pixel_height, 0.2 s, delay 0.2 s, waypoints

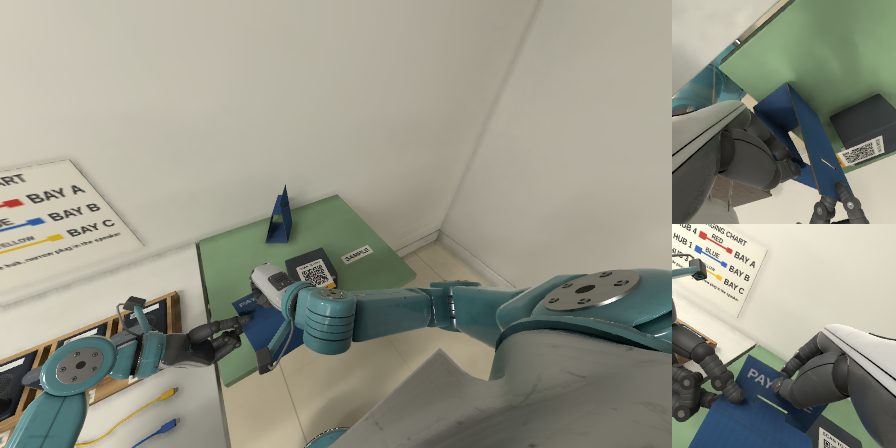R -159 429 237, -44 88 15, -51 -39 77, 0, tips 17 52 121, 16 61 125, 7 45 63. L -184 458 197, 83 0 56, -13 -97 20, 0, tips 16 -41 124, 17 -51 125, 6 -45 62. Base. Camera 592, 0 68 73, 100 0 0

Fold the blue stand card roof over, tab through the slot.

R259298159498500498500t501518490i503476489m500500500 L245321132493500495501t508472486i505524488m500500500 B500501500
